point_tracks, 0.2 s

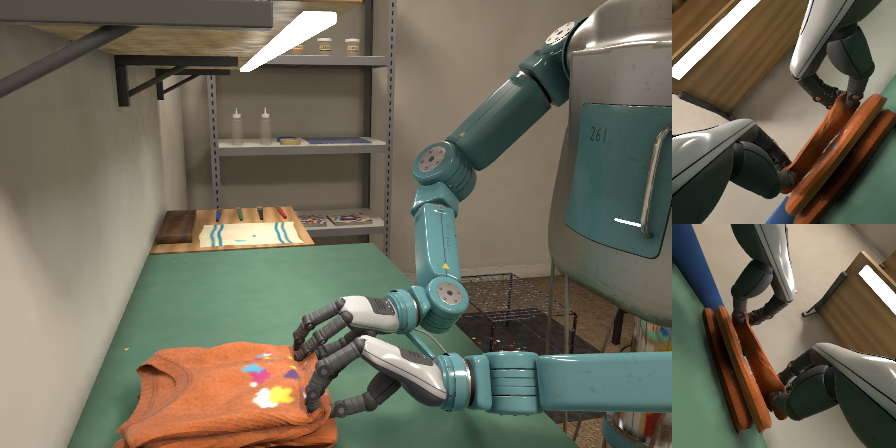R -40 177 752, -84 54 3, -41 -59 -69, 0, tips 20 40 124, 24 58 127, 3 52 125. L -17 208 625, -82 57 -3, 56 82 12, 2, tips 14 -39 123, 18 -56 126, 3 -55 125. Base. Camera 414, 0 -97 -24
0: (378.8, 304.2, 0.748)
1: (309.0, 354.1, 0.759)
2: (302.5, 347.8, 0.745)
3: (0.020, 0.040, 0.124)
4: (0.024, 0.058, 0.127)
5: (0.003, 0.052, 0.125)
10: (405.5, 344.0, 0.629)
11: (325.5, 411.5, 0.627)
12: (314.7, 396.7, 0.624)
13: (0.014, -0.039, 0.123)
14: (0.018, -0.056, 0.126)
15: (0.003, -0.055, 0.125)
base: (0.000, 0.000, 0.000)

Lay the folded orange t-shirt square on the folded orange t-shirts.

0: (380.5, 304.7, 0.749)
1: (310.9, 354.7, 0.760)
2: (304.4, 348.5, 0.746)
3: (0.019, 0.066, 0.111)
4: (0.019, 0.034, 0.116)
5: (0.005, 0.043, 0.120)
10: (407.6, 344.1, 0.629)
11: (327.3, 411.3, 0.627)
12: (317.5, 397.8, 0.624)
13: (0.018, -0.065, 0.111)
14: (0.020, -0.036, 0.117)
15: (0.005, -0.046, 0.120)
